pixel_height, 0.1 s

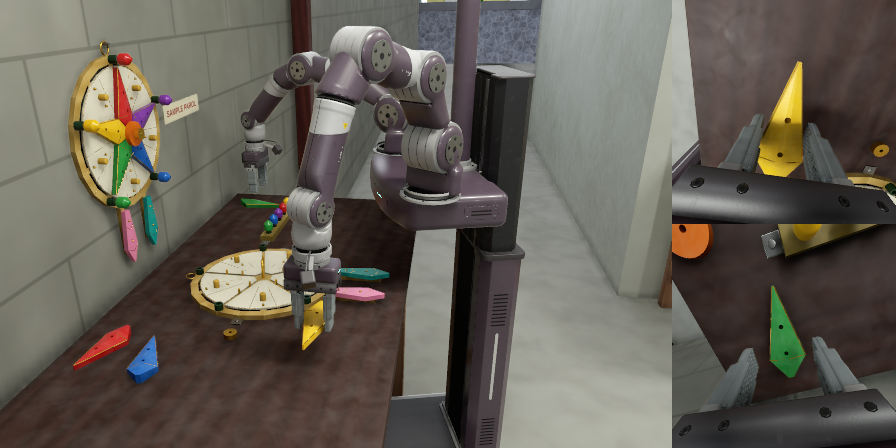R -273 569 1768, 0 100 -1, -30 -1 -95, 64. L -52 547 877, -1 100 -1, -98 -1 22, 46. Base. Camera 642, -1 37 93, 100 2 0

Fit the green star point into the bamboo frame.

R257187065501500500500 L313320095500500500495 B500500500
